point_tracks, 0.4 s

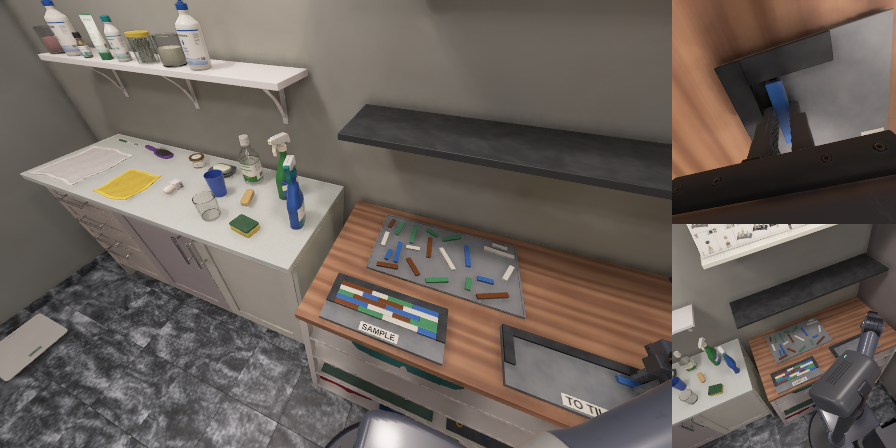R 720 381 594, 0 73 69, -38 63 -67, 15. Base. Camera 1535, 0 -73 -68
0: (688.2, 366.7, 0.512)
1: (636.0, 376.1, 0.606)
2: (642.4, 391.8, 0.582)
base: (0.000, 0.000, 0.000)

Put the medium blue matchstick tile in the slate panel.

0: (688.9, 367.4, 0.513)
1: (638.0, 379.8, 0.602)
2: (641.7, 388.8, 0.589)
